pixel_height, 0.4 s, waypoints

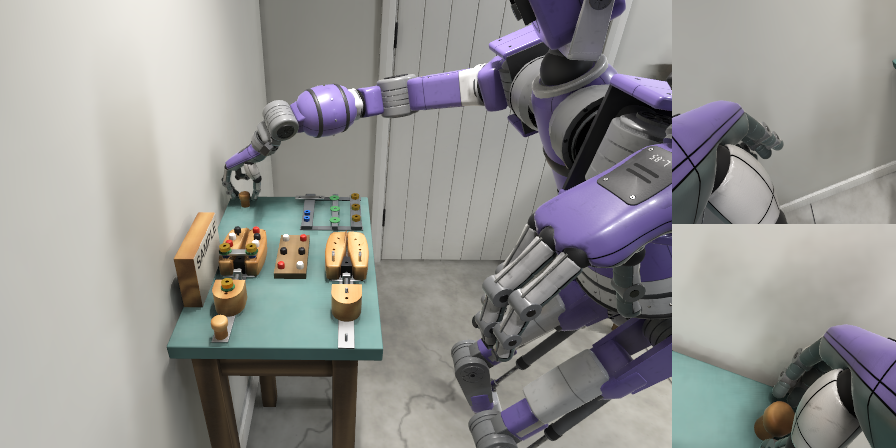R -228 541 1026, 0 100 0, -96 0 27, 38, tips 15 20 124, 24 73 125, 6 73 125, -10 41 66. L 172 241 266, 0 100 0, 99 0 17, 96, tips 15 12 123, 21 -106 124, 4 -106 125, -13 -107 122. Base. Camera 573, 0 52 85, 100 0 0

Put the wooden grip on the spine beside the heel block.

R243193032500500500489t500506500i500492500m500494500r500500500 L558311332500501500500 B500500500
